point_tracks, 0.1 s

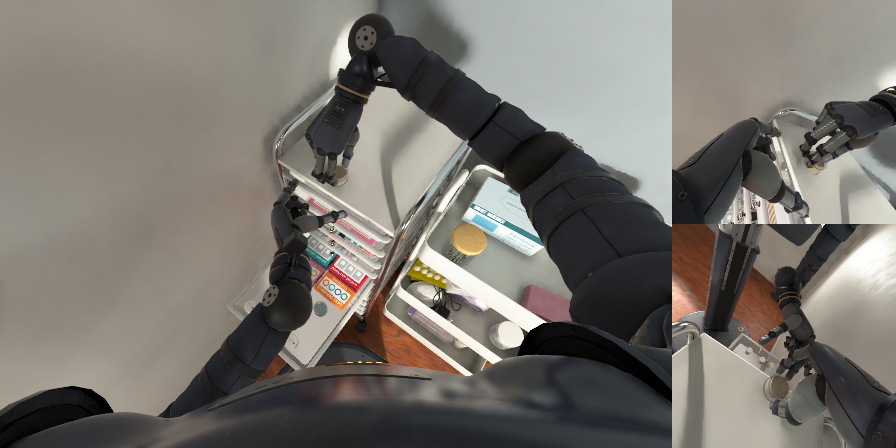R 3 -104 583, 0 48 88, -60 70 -39, 34, tips 15 21 124, 25 70 126, 5 70 125, -10 43 55, -22 42 51. L -37 -49 573, 58 -51 63, 79 53 -30, 72, tips 15 13 123, 15 -106 124, 6 -44 75, -10 -40 66, -21 -39 60. Camera 1423, 0 -48 -88
0: (337.1, 122.0, 0.478)
1: (344.7, 161.2, 0.593)
2: (328.1, 178.6, 0.572)
3: (0.015, 0.021, 0.124)
4: (0.025, 0.070, 0.126)
5: (0.005, 0.070, 0.125)
6: (-0.010, 0.043, 0.055)
7: (-0.022, 0.042, 0.051)
10: (271.1, 230.7, 0.497)
11: (334.7, 210.2, 0.559)
12: (297.6, 185.9, 0.587)
13: (0.015, 0.013, 0.123)
14: (0.015, -0.106, 0.124)
15: (0.006, -0.044, 0.075)
16: (-0.010, -0.040, 0.066)
17: (-0.021, -0.039, 0.060)

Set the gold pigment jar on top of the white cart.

0: (337.0, 122.0, 0.477)
1: (342.5, 163.5, 0.590)
2: (330.4, 176.1, 0.575)
3: (0.017, 0.048, 0.116)
4: (0.022, 0.055, 0.122)
5: (0.005, 0.059, 0.121)
6: (-0.011, 0.044, 0.055)
10: (271.0, 230.7, 0.497)
11: (332.9, 209.1, 0.560)
12: (299.1, 186.9, 0.585)
13: (0.015, 0.007, 0.125)
14: (0.015, -0.095, 0.126)
15: (0.006, -0.043, 0.075)
17: (-0.021, -0.039, 0.059)
